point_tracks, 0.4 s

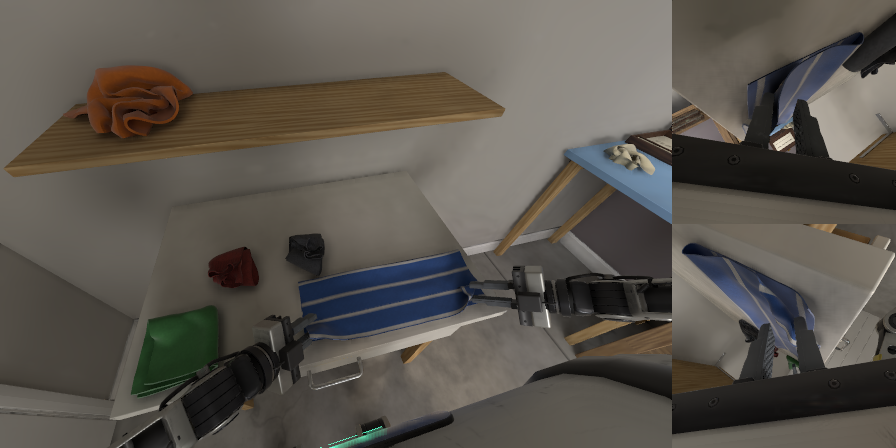R 323 156 549, -75 12 65, 18 98 3, 22. L -51 211 496, 53 -12 84, -18 -98 -2, 22. Base. Head -14 49. Camera 1345, 0 -66 -75
0: (545.3, 295.2, 0.470)
1: (474.5, 282.0, 0.548)
2: (477.6, 300.1, 0.549)
10: (265.3, 359.3, 0.395)
11: (308.5, 315.0, 0.495)
12: (312.2, 334.8, 0.496)
base: (0.000, 0.000, 0.000)
head: (-0.248, 0.849)

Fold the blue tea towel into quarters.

0: (554.8, 294.1, 0.470)
1: (482.7, 281.1, 0.548)
2: (485.7, 299.1, 0.549)
10: (256.4, 363.1, 0.390)
11: (301.9, 317.5, 0.490)
12: (305.6, 337.5, 0.491)
